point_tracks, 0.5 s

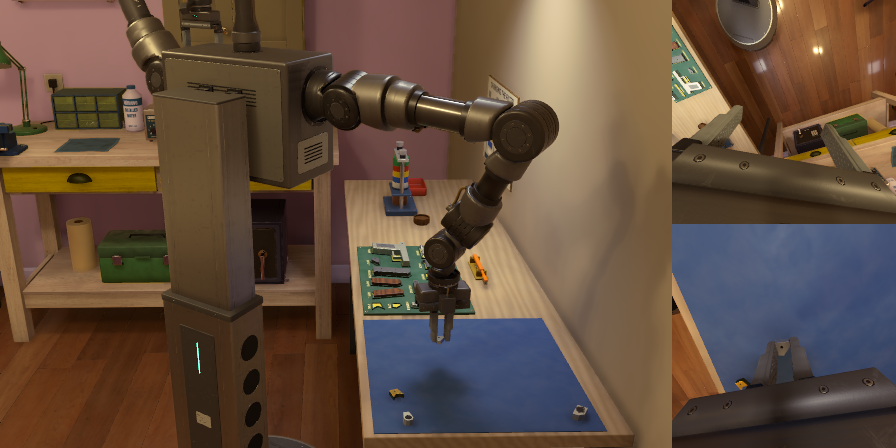R 230 244 1573, 0 93 36, 99 -6 13, 18. L -386 -497 2082, 0 93 36, -84 -20 51, 110. Base. Camera 863, 0 -93 -36
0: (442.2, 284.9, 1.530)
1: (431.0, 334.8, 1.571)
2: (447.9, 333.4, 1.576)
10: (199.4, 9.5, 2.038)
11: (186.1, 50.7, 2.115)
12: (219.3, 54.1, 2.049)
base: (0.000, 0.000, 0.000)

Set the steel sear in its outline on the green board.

0: (430.8, 260.0, 1.653)
1: (422.0, 306.6, 1.694)
2: (434.9, 306.1, 1.697)
10: (199.5, 9.6, 2.039)
11: (186.1, 50.8, 2.115)
12: (219.3, 54.1, 2.049)
